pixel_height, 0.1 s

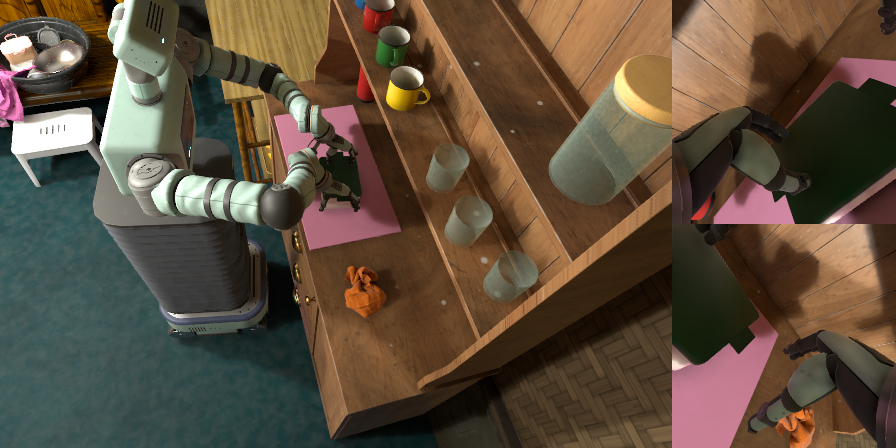R 88 1111 710, 4 97 -22, 100 -2 9, 81, tips 12 -10 103, 18 88 105, 3 90 105. L 94 1121 888, 0 100 -2, -99 0 -11, 54, tips 13 -6 105, 18 -73 106, 4 -73 105. Base. Camera 1234, 6 86 51, 100 -7 0

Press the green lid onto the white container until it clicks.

R333219130500500500500t500500500i500501500m500500500 L340170107502500500501t500500500i500499500m500500500 B500500500
